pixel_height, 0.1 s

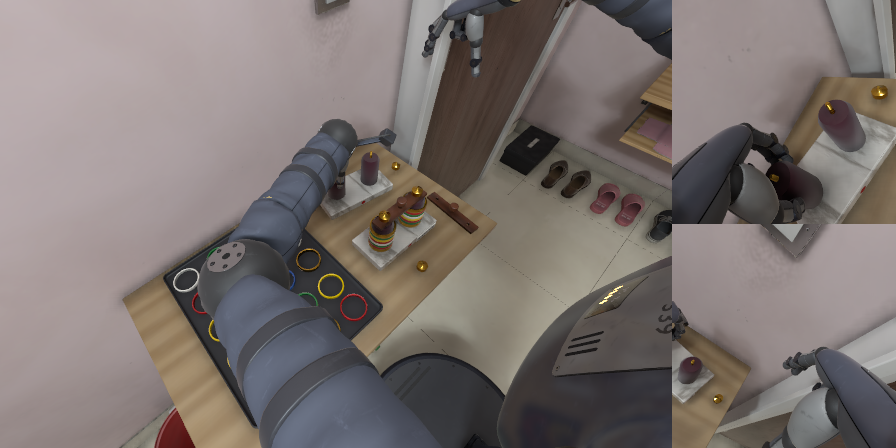R 226 322 630, 0 100 0, -65 0 76, 96, tips 15 -12 123, 24 105 124, 6 106 125, -10 40 66, -22 39 60. L -14 547 532, 0 100 0, 18 0 -98, 39, tips 16 -18 124, 24 -71 126, 6 -73 125, -10 -43 56, -22 -42 51. Base. Camera 645, -3 82 57, 100 3 0

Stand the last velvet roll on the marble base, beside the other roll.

R450059323500500500500t500500500i500500500m499500500r500500500l501500500 L336176089500500500485t500478495i499510498m500512497r500500500l500500500 B500500500
